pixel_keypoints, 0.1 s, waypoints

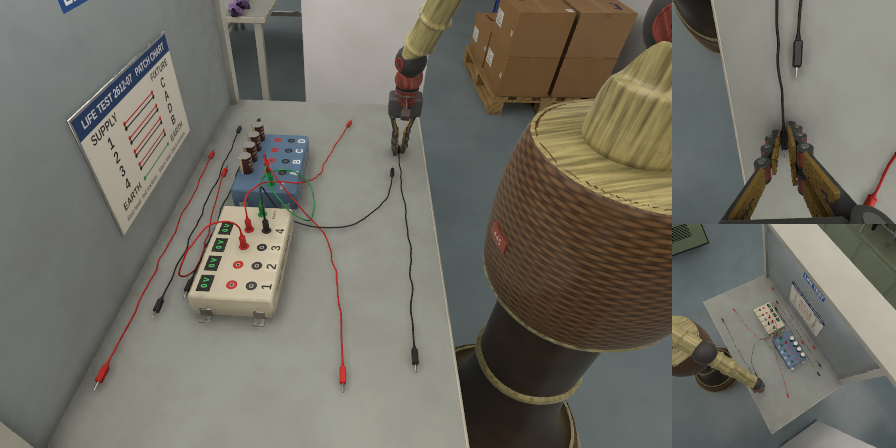R 195 -238 1302, 0 68 74, -100 -5 5, 11. Base. Camera 730, 0 -73 -68

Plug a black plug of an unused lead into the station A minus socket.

R566336501566385501559386501 B499500500
